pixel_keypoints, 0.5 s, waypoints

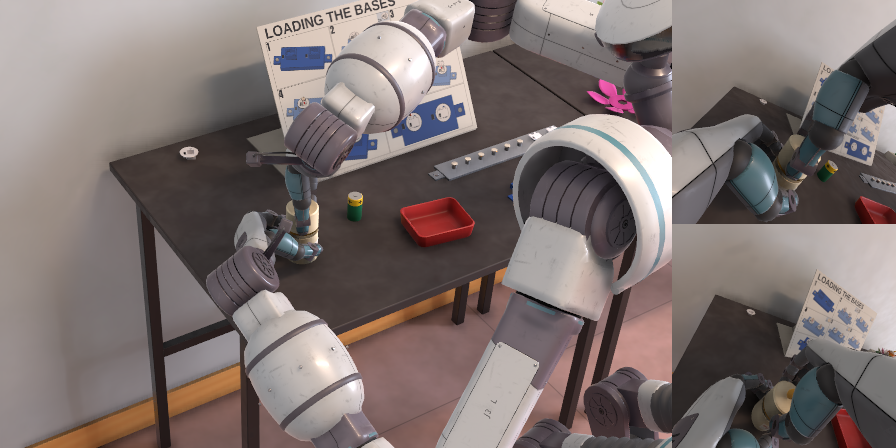R -56 -21 1858, -3 79 62, -4 -62 79, 46, tips 22 24 153, 30 92 155, 6 90 154. L -60 26 1890, 65 7 76, 64 48 -59, 47, tips 21 -26 153, 29 -92 155, 6 -94 155. Camera 1214, 4 -79 -61

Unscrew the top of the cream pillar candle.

R468392499480488508454473491t501514498i499488498m500494499 L414515501473533503454510498t503471493i500517496m500508498
